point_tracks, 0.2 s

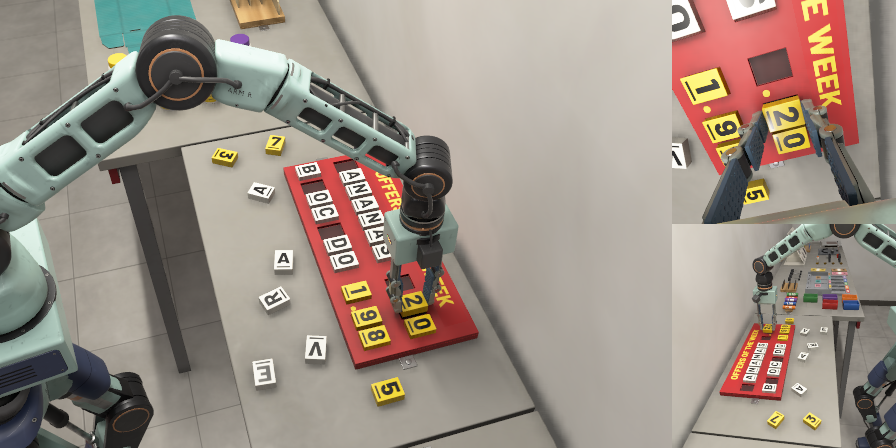R 125 116 1193, 1 68 73, 96 -22 19, 43. Base. Camera 1007, 0 -68 -73
0: (417.3, 245.6, 1.105)
1: (393.7, 298.8, 1.187)
2: (430.0, 289.7, 1.199)
base: (0.000, 0.000, 0.000)

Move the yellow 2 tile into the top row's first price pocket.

0: (415.8, 232.6, 1.100)
1: (394.7, 286.3, 1.183)
2: (426.0, 278.6, 1.193)
